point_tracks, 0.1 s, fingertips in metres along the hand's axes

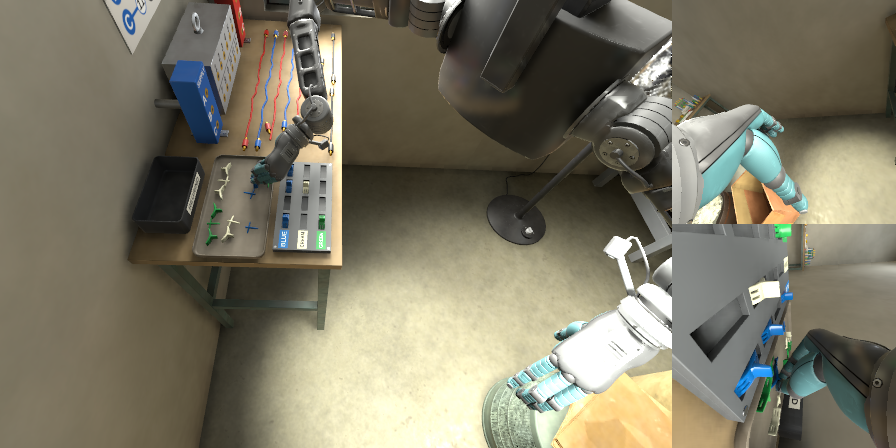R -207 -118 832, -84 28 47, -6 80 -59, 0, tips 14 40 124, 17 53 126, 7 44 67, -10 42 60. L 311 207 493, -6 50 87, 78 -52 35, 96, tips 15 12 123, 21 -106 124, 4 -106 125, -13 -107 122. Camera 700, 5 -50 -87
0: (290.7, 159.4, 0.776)
1: (255.2, 174.0, 0.838)
2: (253.6, 179.6, 0.826)
3 thumb: (0.014, 0.040, 0.124)
4 index: (0.017, 0.053, 0.126)
5 middle: (0.007, 0.044, 0.067)
6 ring: (-0.010, 0.042, 0.060)
10: (599.8, 345.8, 0.389)
11: (560.3, 334.8, 0.513)
12: (517.1, 385.3, 0.473)
13 thumb: (0.015, 0.012, 0.123)
14 index: (0.021, -0.106, 0.124)
15 middle: (0.004, -0.106, 0.125)
16 ring: (-0.013, -0.107, 0.122)

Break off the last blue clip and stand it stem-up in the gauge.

0: (292.4, 160.0, 0.780)
1: (257.2, 174.6, 0.843)
2: (255.6, 180.1, 0.831)
3 thumb: (0.017, 0.048, 0.122)
4 index: (0.018, 0.045, 0.123)
10: (600.2, 345.7, 0.389)
11: (560.7, 334.8, 0.513)
12: (517.4, 385.2, 0.473)
